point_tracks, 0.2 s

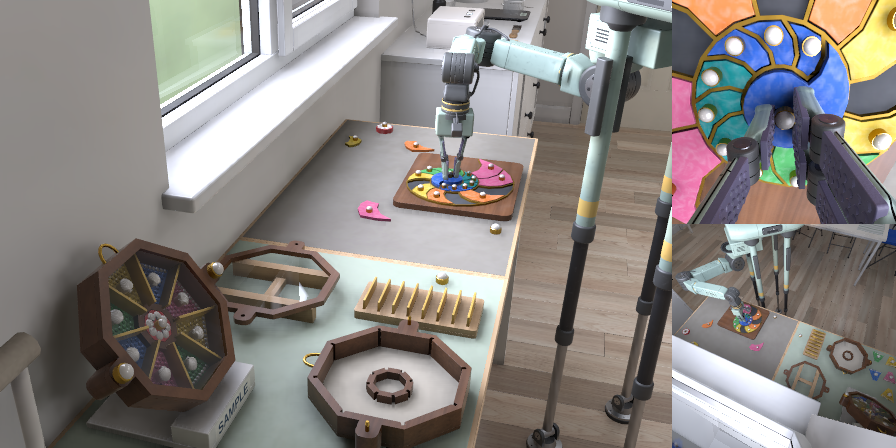R 273 -129 1818, 0 89 45, -100 -3 6, 12. Base. Camera 756, 0 -89 -45
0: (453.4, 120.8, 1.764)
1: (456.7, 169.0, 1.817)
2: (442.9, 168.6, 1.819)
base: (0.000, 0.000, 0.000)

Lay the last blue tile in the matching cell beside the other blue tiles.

0: (453.2, 123.0, 1.767)
1: (453.9, 171.1, 1.820)
2: (445.3, 170.8, 1.821)
